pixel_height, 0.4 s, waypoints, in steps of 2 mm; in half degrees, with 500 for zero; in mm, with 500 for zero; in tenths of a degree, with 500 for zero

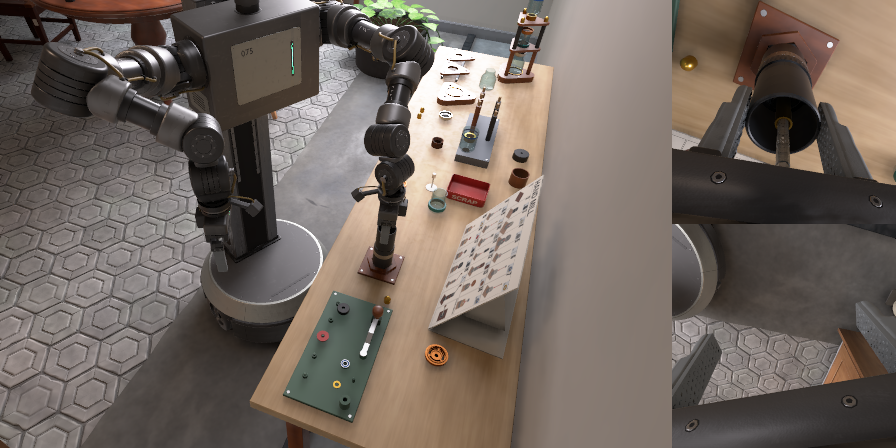R -230 802 726, 0 100 0, 10 0 -100, 110. L 161 901 883, 0 100 0, 18 0 98, 51. Base. Camera 1764, 2 70 71, 100 -3 0

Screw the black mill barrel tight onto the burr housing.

R223246481 L385231431500502500510 B500500500
